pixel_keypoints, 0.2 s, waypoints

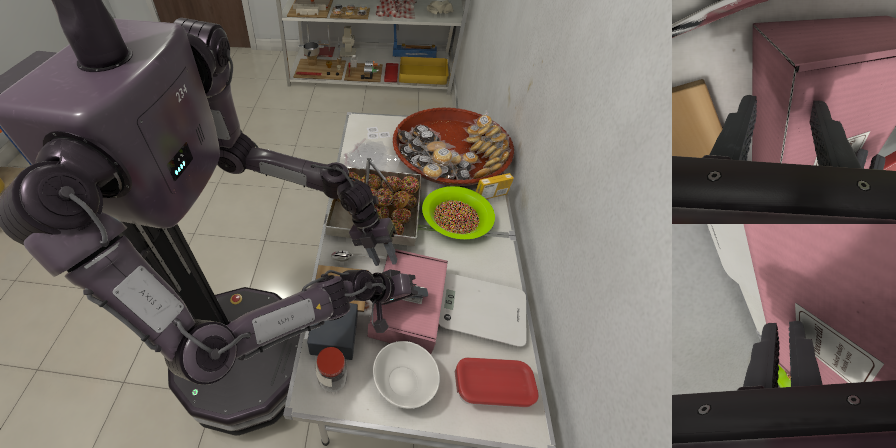R 212 174 988, 80 19 57, -59 37 72, 8. L 135 99 1082, 40 80 44, 84 -13 -53, 42. Base. Camera 971, -3 -64 -77

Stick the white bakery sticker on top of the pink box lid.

R537592506577596503567601509 L532501501556551504539553499 B499500501
